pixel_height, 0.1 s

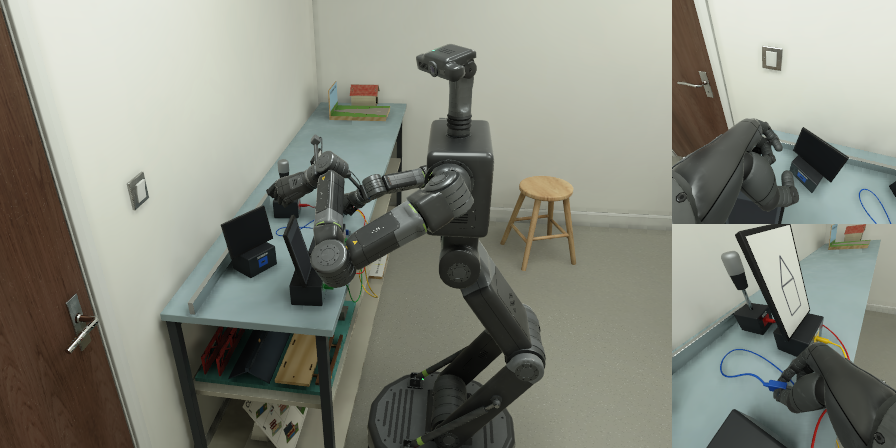R -52 987 1888, -66 74 -14, -6 13 99, 0, tips 15 37 125, 16 57 126, 6 45 63, -10 43 56, -22 42 51. L -188 749 1582, -24 74 63, 95 4 31, 18, tips 17 -23 106, 17 -70 107, 6 -43 74, -10 -40 66, -21 -39 60. Base. Camera 1078, -2 47 88, 100 5 0

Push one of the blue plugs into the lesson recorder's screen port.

R330212107494490503501t505534484i507466482m500500500r500500500l500500500 L289190328497509517501t500501500i499500500m500500500r500500500l500500500 B500500500
